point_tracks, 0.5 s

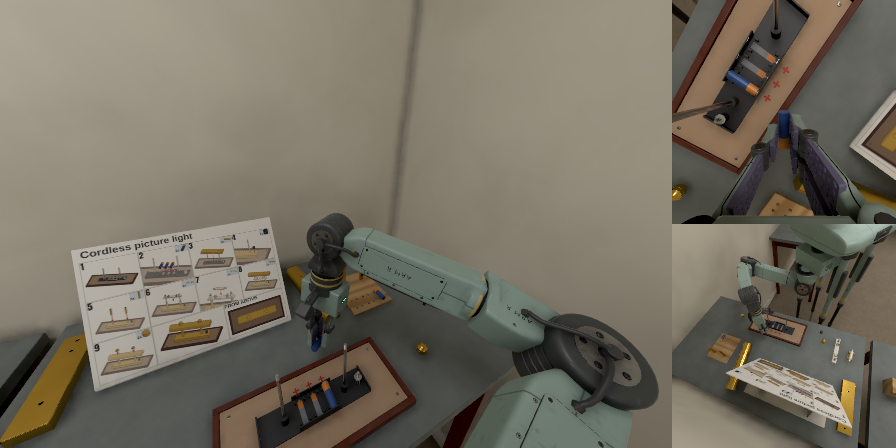R -34 247 494, -10 92 37, -87 -26 42, 13. Base. Camera 517, 0 -91 -41
0: (324.2, 290.7, 0.449)
1: (326.0, 338.5, 0.487)
2: (313.3, 331.4, 0.501)
base: (0.000, 0.000, 0.000)

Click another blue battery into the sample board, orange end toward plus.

0: (313.1, 323.9, 0.379)
1: (312.2, 372.6, 0.424)
2: (299.7, 374.4, 0.417)
